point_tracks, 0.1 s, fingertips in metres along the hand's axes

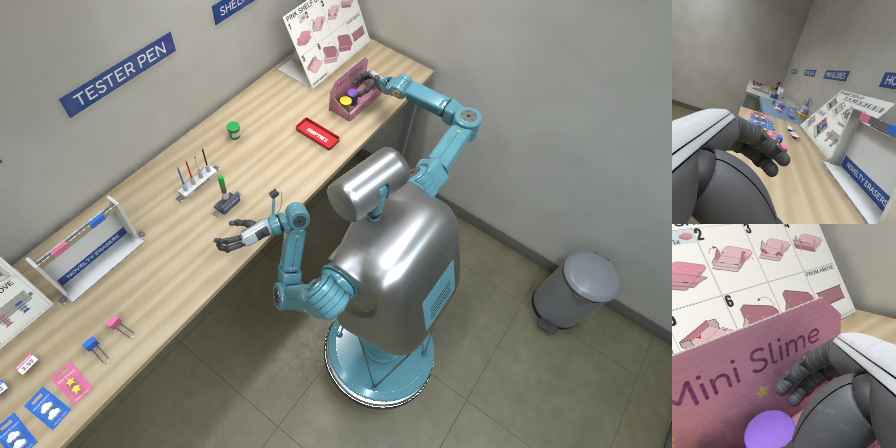R 83 -535 1818, -78 30 55, 6 -84 54, 56, tips 15 11 125, 21 82 125, 4 82 125. L -332 26 1386, -91 -3 41, 33 -65 68, 70, tips 15 -5 124, 21 -89 126, 4 -89 125. Base. Camera 2143, 5 -53 -84
0: (381.1, 73.4, 1.751)
1: (355.5, 94.5, 1.797)
2: (356.2, 81.4, 1.838)
3 thumb: (0.015, 0.011, 0.125)
4 index: (0.021, 0.082, 0.125)
5 middle: (0.004, 0.082, 0.125)
10: (258.5, 233.3, 1.337)
11: (232.1, 221.9, 1.417)
12: (217.5, 241.6, 1.355)
13 thumb: (0.015, -0.005, 0.124)
14 index: (0.021, -0.089, 0.126)
15 middle: (0.004, -0.089, 0.125)
base: (0.000, 0.000, 0.000)

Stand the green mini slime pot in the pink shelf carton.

0: (387.2, 71.1, 1.724)
1: (361.1, 92.7, 1.770)
2: (361.6, 79.3, 1.811)
3 thumb: (0.015, 0.010, 0.125)
10: (258.5, 233.3, 1.337)
11: (232.1, 221.9, 1.416)
12: (217.4, 241.7, 1.355)
13 thumb: (0.015, -0.004, 0.124)
14 index: (0.021, -0.090, 0.126)
